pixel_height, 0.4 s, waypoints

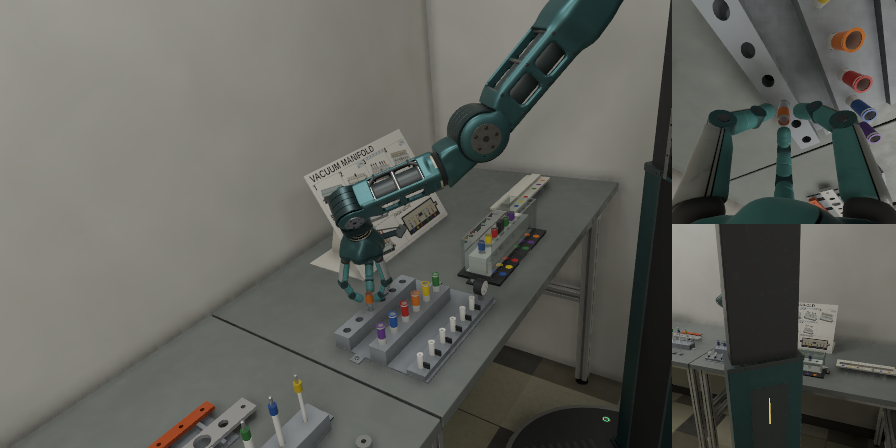R -18 595 936, 0 100 0, -17 0 -99, 27, tips 0 -22 152, 19 11 152, -19 11 152. Base. Camera 674, -6 41 91, 99 15 0

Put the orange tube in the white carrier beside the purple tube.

R368291080500500500486t500507499i494496499m506496499 B500500500
